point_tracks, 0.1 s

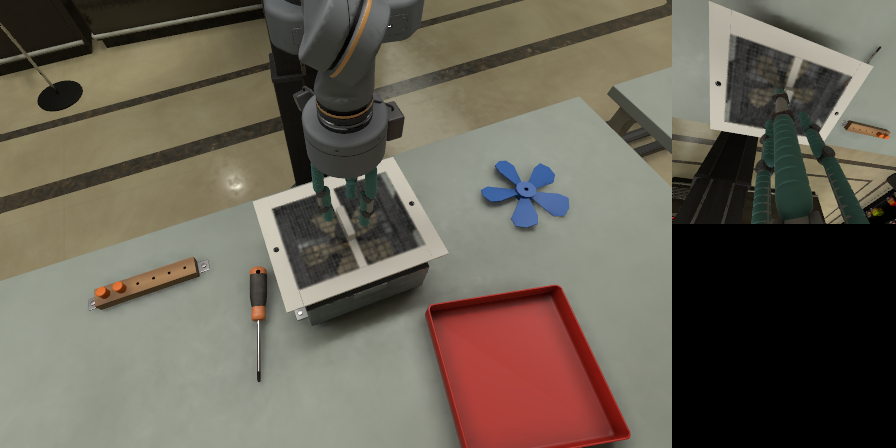R 19 -27 606, 4 50 86, -17 85 -49, 50. Base. Camera 687, -4 -50 -86
0: (345.3, 156.7, 0.503)
1: (350.2, 188.2, 0.623)
2: (343.3, 224.9, 0.589)
base: (0.000, 0.000, 0.000)

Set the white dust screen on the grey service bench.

0: (345.5, 164.0, 0.516)
1: (350.3, 193.4, 0.637)
2: (343.5, 229.7, 0.602)
